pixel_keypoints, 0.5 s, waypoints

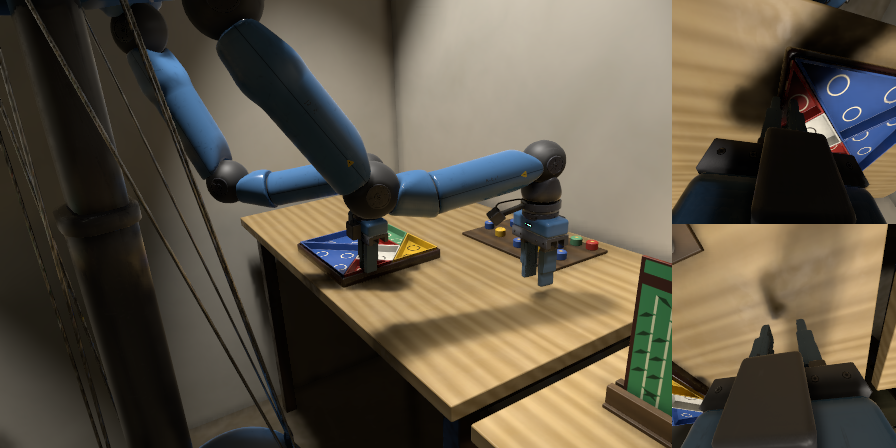R 390 98 924, 9 94 32, 31 28 -91, 35. L 73 92 1086, 4 91 42, -45 -36 82, 12. Base. Camera 485, -9 -94 -33

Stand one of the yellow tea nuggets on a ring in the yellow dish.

R702487500 L529472497526540497534549497 B500500500
